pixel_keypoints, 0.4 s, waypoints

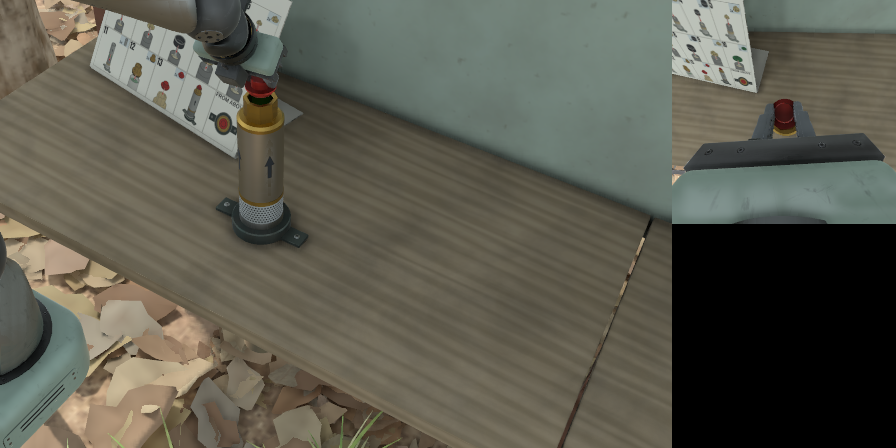R -109 -214 1140, 18 17 97, 93 30 -23, 26. Base. Camera 967, 6 -70 -71

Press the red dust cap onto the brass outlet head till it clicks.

R399242509417285505430291510 B500500500
